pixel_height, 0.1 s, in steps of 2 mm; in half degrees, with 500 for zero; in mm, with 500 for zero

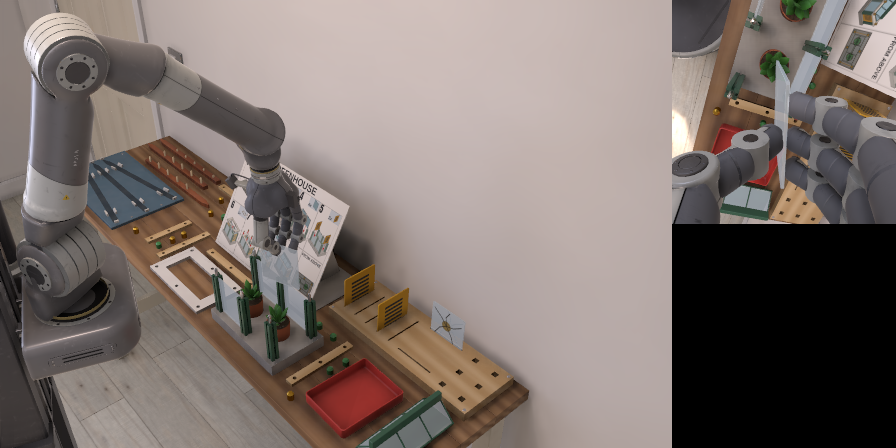R -145 900 1239, 6 100 8, 52 -10 85, 0, tips 0 -11 176, 30 10 178, 0 10 178, -30 10 178. Camera 2026, -1 57 82, 100 2 0

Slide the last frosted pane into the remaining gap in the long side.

R263243567500518501500t500513494i500494498m500492497r500494498
